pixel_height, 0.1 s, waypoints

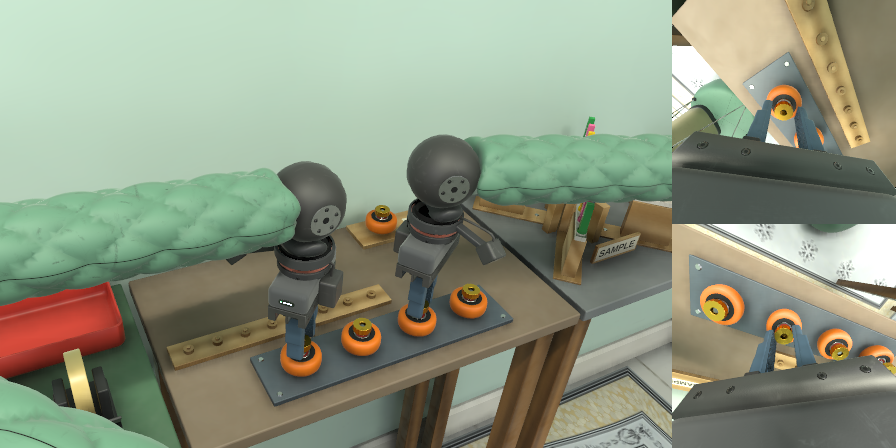R 151 609 690, 0 100 0, -48 0 -88, 24. L -11 608 609, 0 100 0, 31 0 95, 33. Camera 667, 3 57 82, 100 -6 0

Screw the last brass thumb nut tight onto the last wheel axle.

R419301057500500500486 L300338057500500500477
